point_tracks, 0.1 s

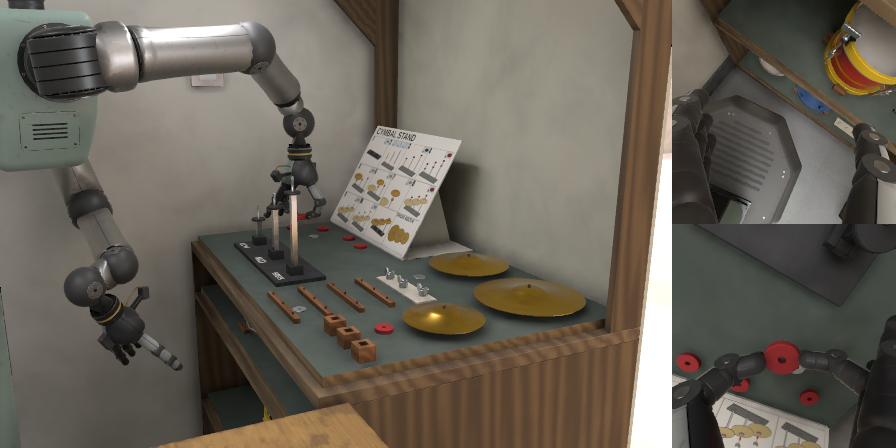R -86 -16 1613, 1 97 24, -82 -12 55, 26, tips 0 -24 129, 23 92 138, 0 20 130, -23 86 141. L -393 284 1385, 37 70 60, 81 7 -58, 126, tips 0 76 145, 23 -74 147, 0 -74 147, -23 -74 147. Base. Camera 1254, -1 -97 -24
0: (299.2, 168.7, 1.584)
1: (308.0, 217.7, 1.600)
2: (293.2, 215.5, 1.626)
3: (0.000, -0.024, 0.129)
4: (0.023, 0.092, 0.138)
5: (0.000, 0.020, 0.130)
6: (-0.023, 0.086, 0.141)
10: (118.3, 321.9, 1.312)
11: (173.5, 363.0, 1.342)
12: (129.2, 350.1, 1.427)
13: (0.000, 0.076, 0.145)
14: (0.023, -0.074, 0.147)
15: (0.000, -0.074, 0.147)
16: (-0.023, -0.074, 0.147)
base: (0.000, 0.000, 0.000)

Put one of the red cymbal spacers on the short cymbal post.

0: (285.5, 158.2, 1.567)
1: (292.4, 207.3, 1.588)
2: (281.3, 206.3, 1.602)
3: (0.000, -0.021, 0.128)
5: (0.000, 0.016, 0.128)
6: (-0.023, 0.083, 0.143)
10: (118.3, 321.9, 1.312)
11: (173.5, 363.0, 1.342)
12: (129.1, 350.1, 1.427)
